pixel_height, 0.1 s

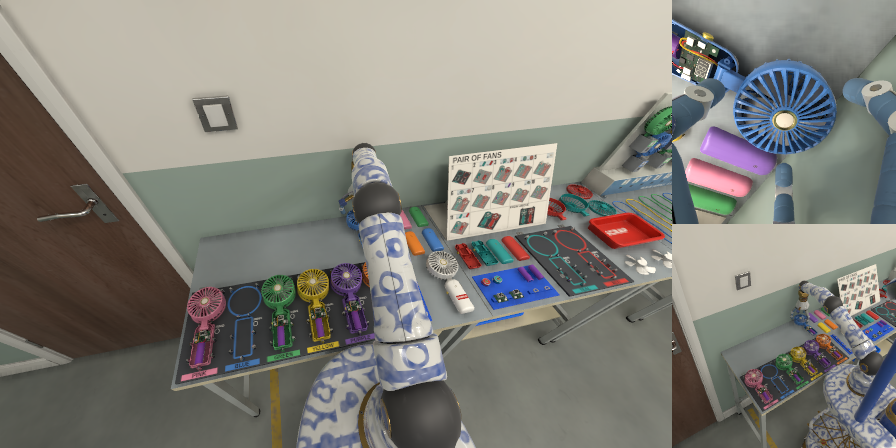R 89 677 691, 1 100 0, -23 0 97, 106, tips 0 -61 147, 53 31 147, -53 31 147. Base. Camera 730, 0 73 69, 100 0 0

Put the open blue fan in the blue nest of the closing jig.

R358215042501500499501t500500500i500500500m500500500 B500500500
